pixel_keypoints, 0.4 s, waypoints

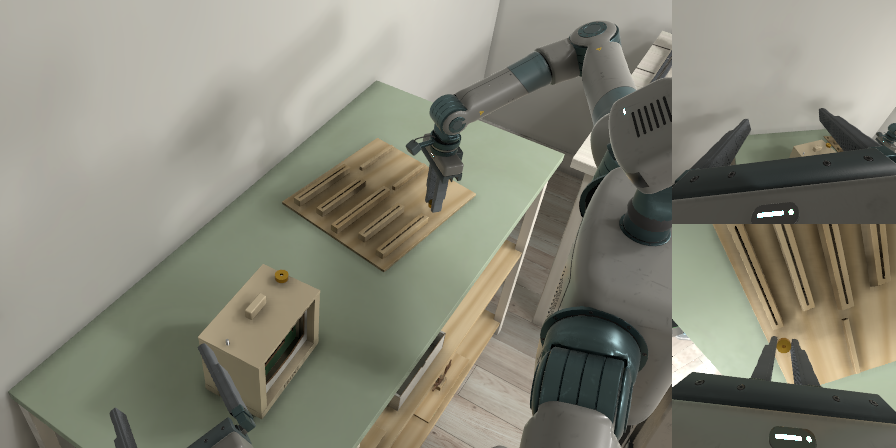R 237 -53 1754, -4 72 70, -30 -68 67, 25. L -224 212 940, -46 -54 70, 81 -59 7, 128. Base. Camera 1223, 4 -72 -70

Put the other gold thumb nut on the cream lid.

R578409434575473443568467431 L357847500 B500500500
